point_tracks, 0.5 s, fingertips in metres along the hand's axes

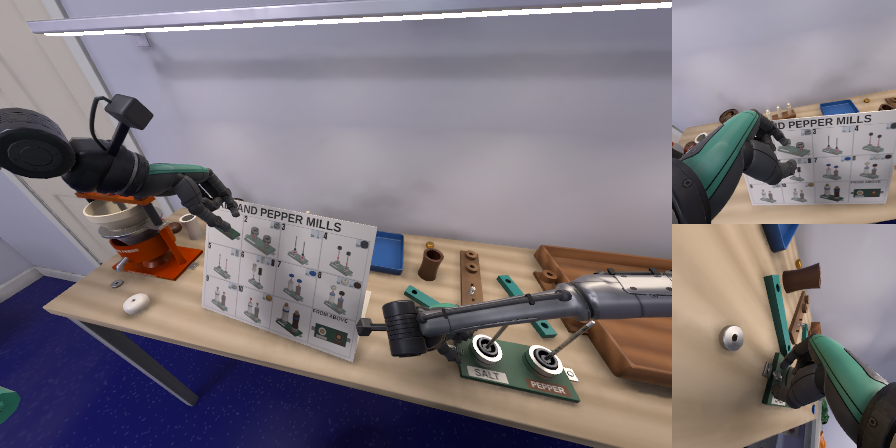R 245 249 455, 57 78 25, 45 -55 70, 14, tips 15 26 125, 15 67 126, 7 44 74, -10 41 66, -22 39 60. L -193 -12 403, 48 71 52, -4 61 -79, 14, tips 15 -26 124, 15 -67 126, 6 -43 74, -10 -40 66, -22 -39 60. Base. Camera 507, -2 -80 -61
0: (428.1, 304.8, 0.425)
1: (454.9, 353.9, 0.443)
2: (456.2, 338.1, 0.467)
3 thumb: (0.015, 0.026, 0.125)
4 index: (0.015, 0.067, 0.126)
5 middle: (0.007, 0.044, 0.074)
6 ring: (-0.010, 0.041, 0.066)
7 little: (-0.022, 0.039, 0.060)
10: (170.0, 159.3, 0.341)
11: (223.5, 222.0, 0.389)
12: (231.4, 211.1, 0.416)
13 thumb: (0.015, -0.026, 0.124)
14 index: (0.015, -0.067, 0.126)
15 middle: (0.006, -0.043, 0.074)
16 ring: (-0.010, -0.040, 0.066)
17 little: (-0.022, -0.039, 0.060)
base: (0.000, 0.000, 0.000)

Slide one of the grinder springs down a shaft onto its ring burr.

0: (427.6, 305.9, 0.428)
1: (454.2, 354.7, 0.446)
2: (455.5, 338.9, 0.470)
3 thumb: (0.015, 0.027, 0.125)
4 index: (0.015, 0.068, 0.126)
7 little: (-0.021, 0.039, 0.060)
10: (170.0, 159.3, 0.341)
11: (223.5, 221.9, 0.389)
12: (231.3, 211.1, 0.416)
13 thumb: (0.015, -0.027, 0.124)
17 little: (-0.021, -0.039, 0.060)
